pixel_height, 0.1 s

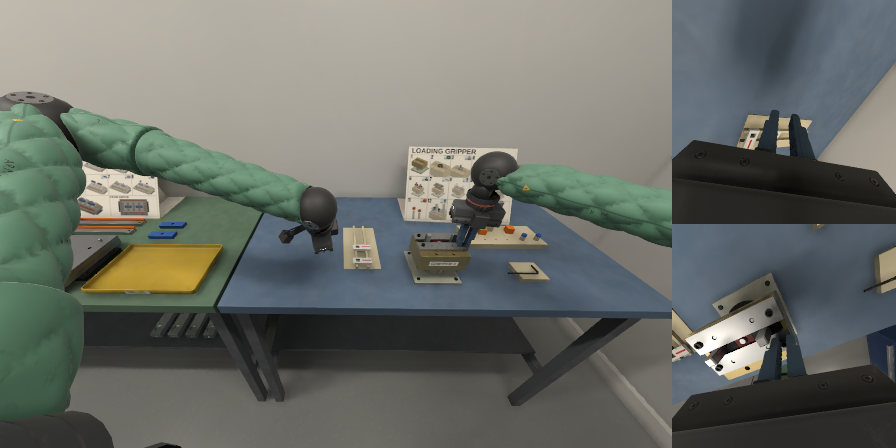R 359 409 485, 0 100 0, 98 0 -21, 9. L -41 425 502, 0 87 50, -19 -49 85, 15. Base. Camera 539, 0 58 81, 100 0 0

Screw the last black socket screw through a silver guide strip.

R462241130500552500492 L321241114500500500500 B500500500
